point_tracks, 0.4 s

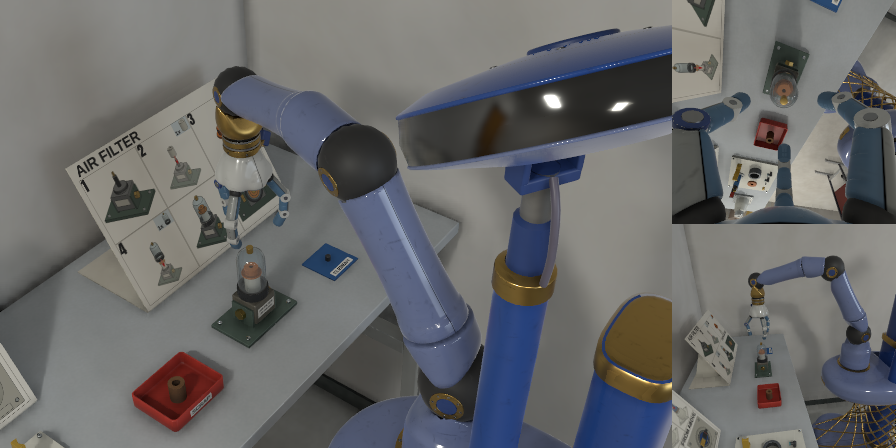R -148 -2 1466, -1 79 62, 68 45 -57, 85, tips 0 -50 146, 44 25 147, -43 25 146. Base. Camera 1138, 0 -78 -63
0: (242.3, 162.5, 1.392)
1: (227.5, 207.9, 1.496)
2: (266.5, 236.3, 1.436)
3: (0.000, -0.050, 0.146)
4: (0.044, 0.025, 0.147)
5: (-0.043, 0.025, 0.146)
base: (0.000, 0.000, 0.000)

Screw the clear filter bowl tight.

0: (241.3, 154.2, 1.382)
1: (226.4, 200.6, 1.486)
2: (266.1, 228.9, 1.426)
3: (0.000, -0.051, 0.146)
5: (-0.043, 0.026, 0.146)
